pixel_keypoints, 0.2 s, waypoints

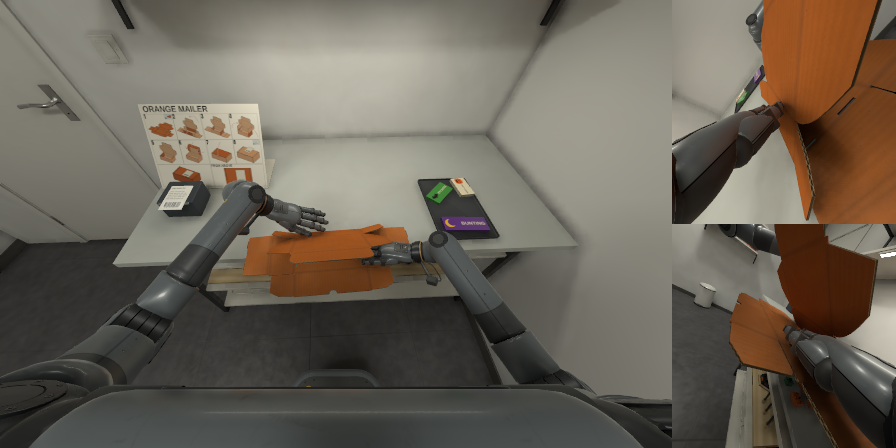R 129 139 741, -40 56 72, -86 -50 -9, 28, tips 58 103 74, 33 143 96, 6 153 102, -22 145 96. L -138 18 751, 5 44 89, -100 5 3, 28, tips 57 -103 74, 33 -143 96, 6 -153 101, -22 -144 97. Base. Head 0 52. Camera 1444, 0 -62 -79

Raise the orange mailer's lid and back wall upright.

R558539523544571514535564519t500500500i500499501m500488511r503471522 L447478520452508513463505514t493498500i500500500m500501501r500500500 B500500500 E500500
